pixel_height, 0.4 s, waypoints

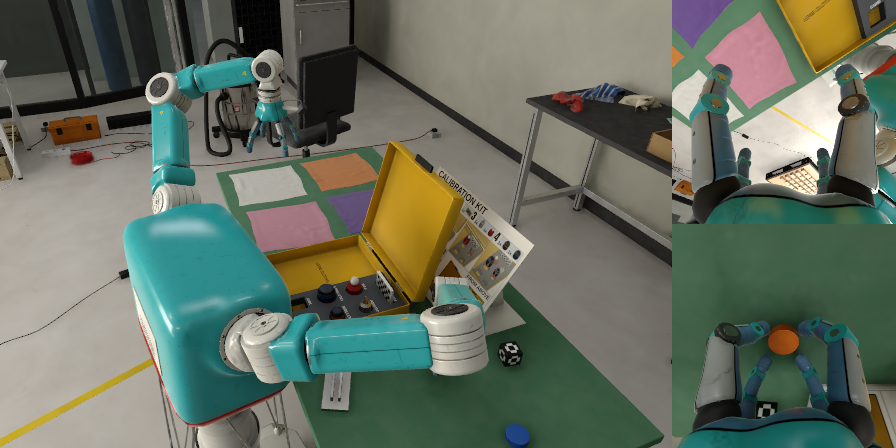R 237 928 799, 0 100 0, 42 0 91, 45, tips 0 -30 123, 29 0 123, 0 29 123, -29 0 123. L -177 595 1288, 0 100 0, 52 0 -86, 126, tips 0 73 123, 73 0 123, 0 -73 123, -73 0 123. Base. Camera 952, 0 56 83, 100 1 0

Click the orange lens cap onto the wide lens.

R439365010500500500501t500500500i501500500m500501500r500500500 L273142358 B500500500
